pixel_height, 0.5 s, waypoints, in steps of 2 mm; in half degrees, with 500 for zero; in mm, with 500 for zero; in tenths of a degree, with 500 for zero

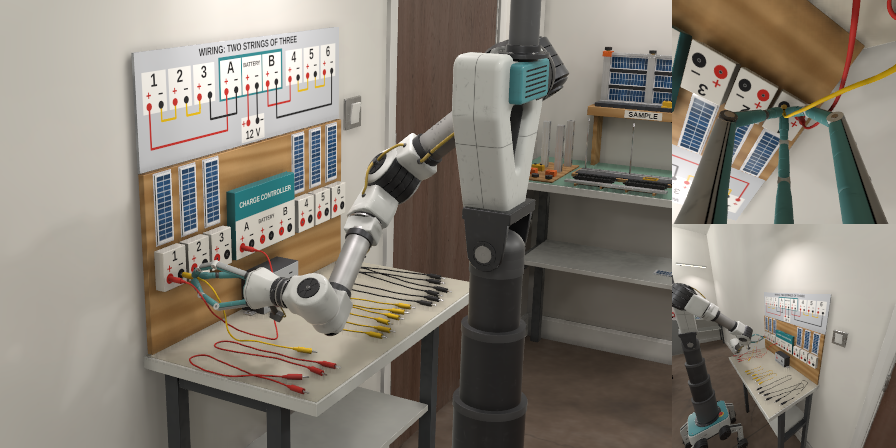R -287 666 1933, -85 3 52, -52 0 -86, 2, tips 0 -8 199, 7 5 199, -5 3 199. Base. Camera 1631, 0 27 96, 100 0 0

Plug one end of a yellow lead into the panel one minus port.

R193274484500500500508t500514494i480488491m518490492 B500500500
